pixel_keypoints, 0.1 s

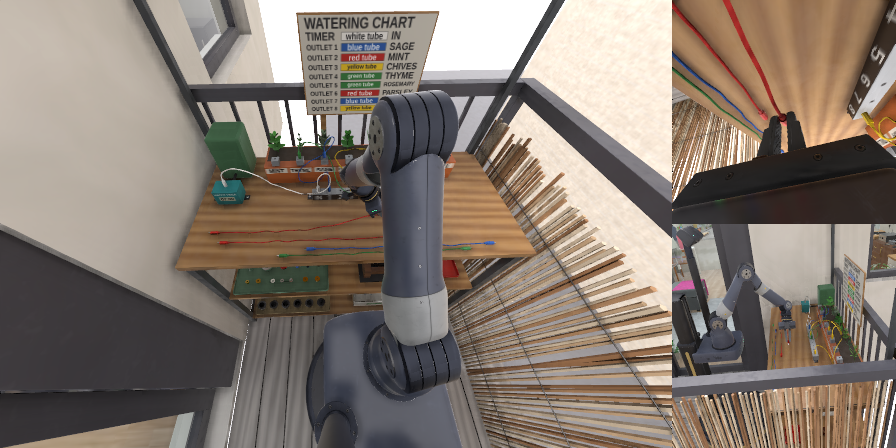R 173 -35 793, 54 48 70, -4 -81 59, 11. Base. Camera 697, 0 -58 -81

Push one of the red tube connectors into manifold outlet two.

R534449492547484500546477492 B500500500
